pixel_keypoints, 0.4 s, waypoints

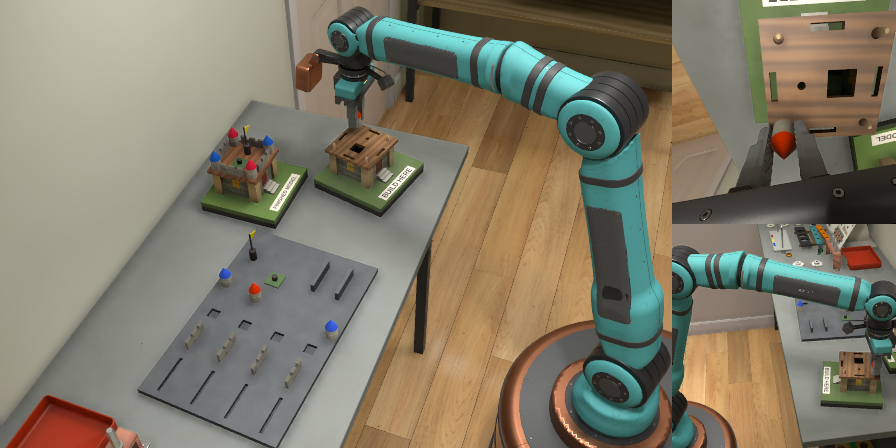R 45 -238 1769, 4 70 71, -43 66 -62, 22. Camera 1214, -4 -70 -71

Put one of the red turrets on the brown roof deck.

R518281503521342499517350507
